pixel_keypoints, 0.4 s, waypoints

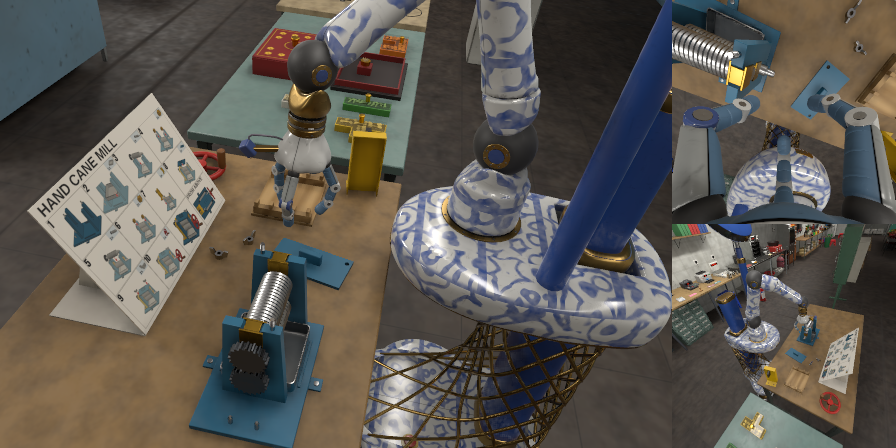R -67 -29 905, -13 80 59, 31 -53 79, 62, tips 0 -39 146, 34 19 147, -34 19 146. Base. Camera 807, 8 -76 -65

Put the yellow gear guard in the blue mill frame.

R504312603477407601504387592t500500500i500500500m500500501 B500500500
